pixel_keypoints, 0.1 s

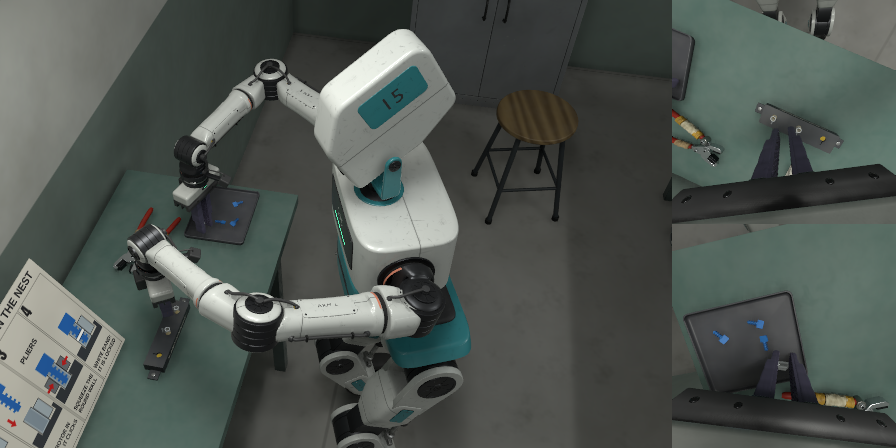R -344 2 1838, -1 66 75, -51 64 -58, 18. L -383 188 1587, -6 58 81, 35 77 -53, 16. Base. Camera 1403, 2 -66 -75

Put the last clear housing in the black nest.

R361444490370489487365496493 L330577499341621505332604501 B500500500
